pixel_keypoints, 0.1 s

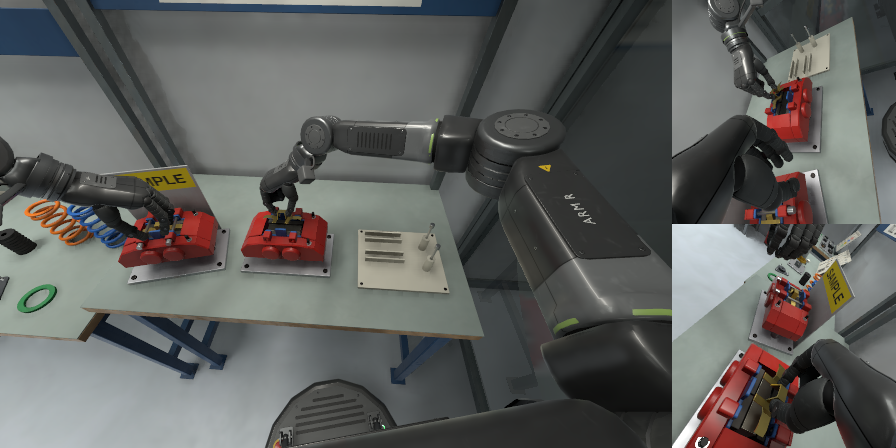R -133 -31 600, -3 71 71, -100 -8 4, 6, tips 15 32 124, 16 62 126, 7 46 63, -10 42 56, -22 42 50. L -355 14 472, 0 65 76, -88 36 -31, 20, tips 15 -29 125, 21 -64 126, 4 -64 125, -12 -65 122, -28 -67 109. Base. Head -8 48. Camera 604, 0 -66 -75

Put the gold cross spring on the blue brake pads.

R440424521451485519443484518t501513496i502487496m500500500r499500501l500500500 L273437499307514501326505498t500500500i500500500m500500501r500500500l500500500 B500500500
